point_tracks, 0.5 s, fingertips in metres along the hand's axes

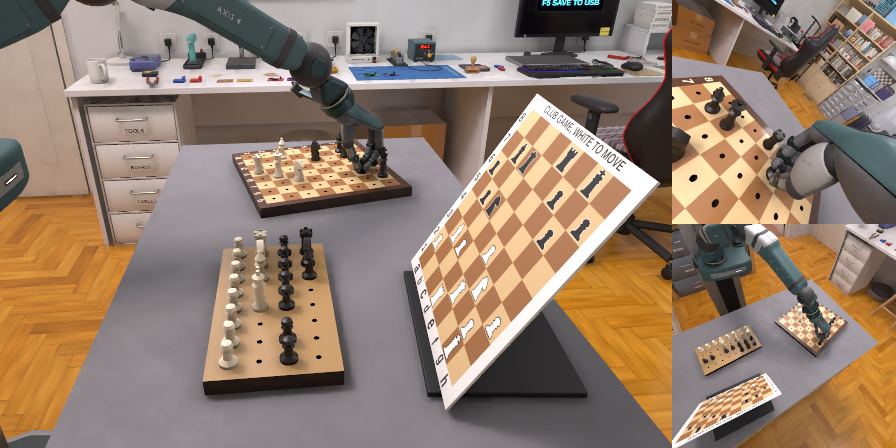R 52 -121 1066, 0 89 46, 90 -20 39, 1, tips 15 39 124, 24 57 125, 6 53 124. Camera 1274, 0 -89 -46
0: (361.9, 103.9, 1.011)
1: (355.9, 163.8, 1.062)
2: (365.3, 162.1, 1.071)
3 thumb: (0.015, 0.039, 0.124)
4 index: (0.024, 0.057, 0.125)
5 middle: (0.006, 0.053, 0.124)

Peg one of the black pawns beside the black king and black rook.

0: (361.6, 104.7, 1.012)
1: (351.9, 165.1, 1.060)
2: (368.2, 162.2, 1.075)
3 thumb: (0.015, 0.032, 0.124)
4 index: (0.023, 0.063, 0.126)
5 middle: (0.006, 0.064, 0.125)
